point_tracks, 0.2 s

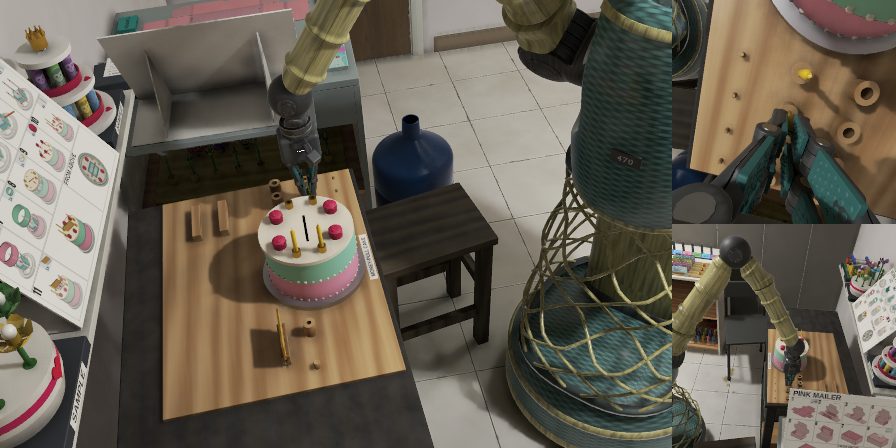R -62 -81 1594, 11 71 69, -98 20 -4, 6. Camera 1104, -11 -71 -69
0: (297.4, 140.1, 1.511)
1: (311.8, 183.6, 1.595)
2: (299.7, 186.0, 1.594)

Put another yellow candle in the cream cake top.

0: (296.7, 136.3, 1.504)
1: (309.7, 180.4, 1.588)
2: (300.3, 182.3, 1.587)
